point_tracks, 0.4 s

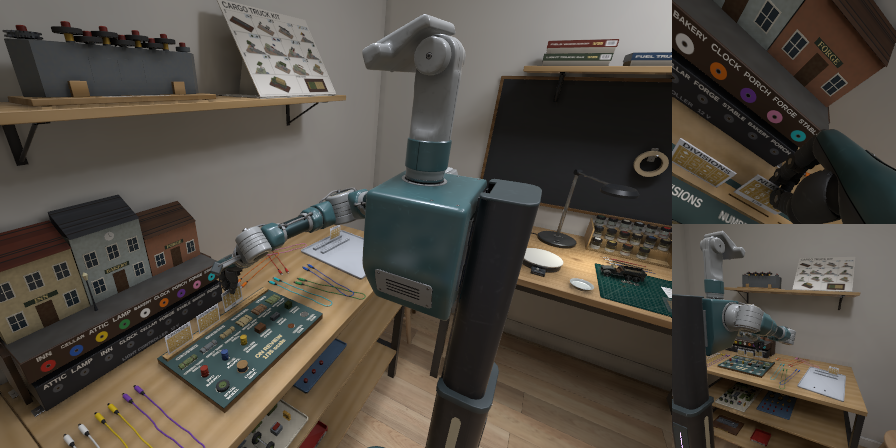R -311 191 969, -5 86 51, -81 -33 48, 0, tips 15 39 125, 24 51 126, 7 52 125, -10 42 59, -21 41 53. Base. Camera 680, 2 -91 -40
0: (224.6, 254.6, 0.909)
1: (231.7, 289.1, 0.965)
2: (227.3, 286.2, 0.974)
3: (0.015, 0.039, 0.125)
4: (0.024, 0.051, 0.126)
5: (0.007, 0.052, 0.125)
6: (-0.010, 0.042, 0.059)
7: (-0.021, 0.041, 0.053)
base: (0.000, 0.000, 0.000)

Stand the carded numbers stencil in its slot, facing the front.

0: (225.1, 256.5, 0.911)
1: (232.1, 290.8, 0.967)
2: (227.7, 287.9, 0.977)
3: (0.016, 0.046, 0.122)
4: (0.023, 0.047, 0.124)
5: (0.006, 0.049, 0.125)
6: (-0.010, 0.042, 0.058)
7: (-0.021, 0.041, 0.054)
